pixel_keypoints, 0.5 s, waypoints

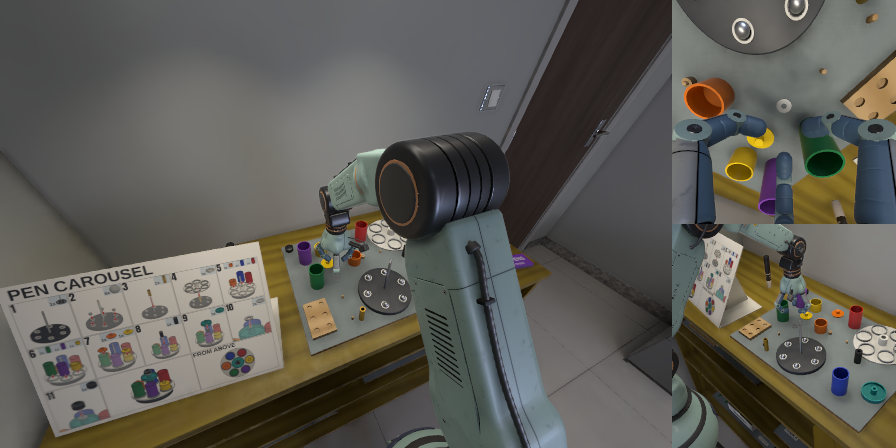R 1 130 731, 0 78 63, -86 32 -40, 40, tips 0 -28 132, 24 14 132, -24 14 132. Base. Camera 649, 0 -78 -62

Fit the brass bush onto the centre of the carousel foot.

R499517500511550509486566490t500479512i521512513m479512513 B500500500
